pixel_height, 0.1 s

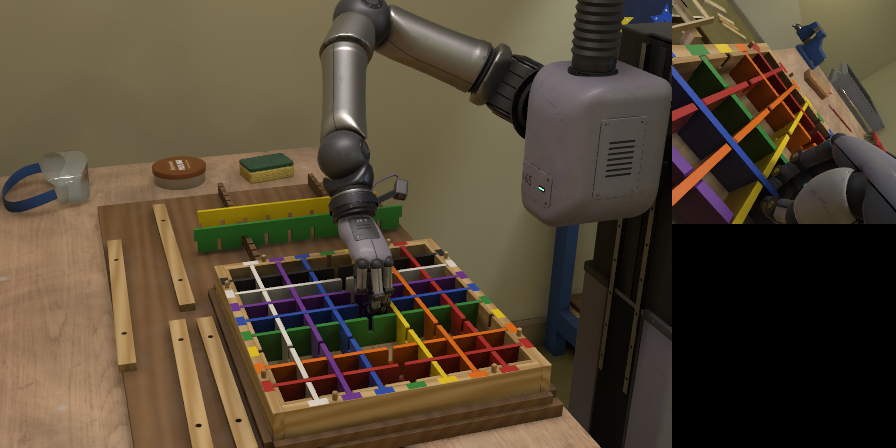R 51 573 1051, 0 100 -9, 29 -9 -95, 1, tips 13 34 104, 19 47 105, 5 47 105, -8 29 53. Base. Camera 636, 0 40 92, 100 0 0

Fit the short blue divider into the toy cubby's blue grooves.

R374302062500500500499t500499500i500501500r500500500 B500500500
